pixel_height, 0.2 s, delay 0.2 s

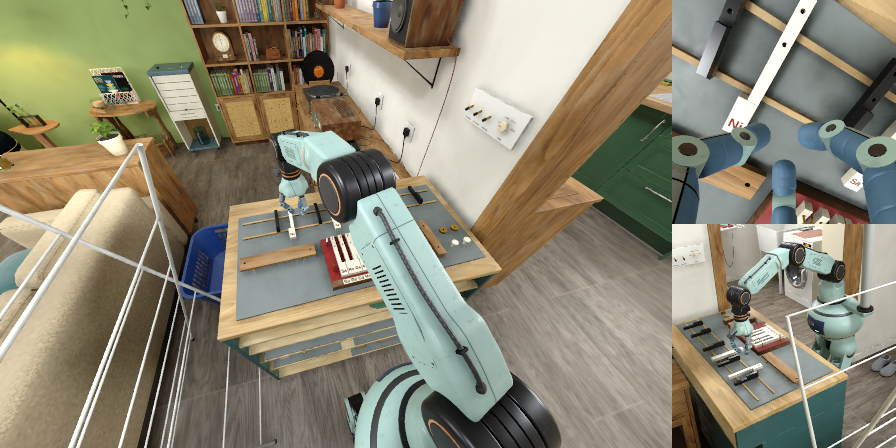R -139 576 578, 0 100 0, 97 0 26, 23, tips 0 -20 147, 17 10 147, -17 10 146. Base. Head -14 49. Camera 687, 0 75 66, 100 0 0

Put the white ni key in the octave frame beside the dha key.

R291214064501500500499i500500500m500500500 B500500500
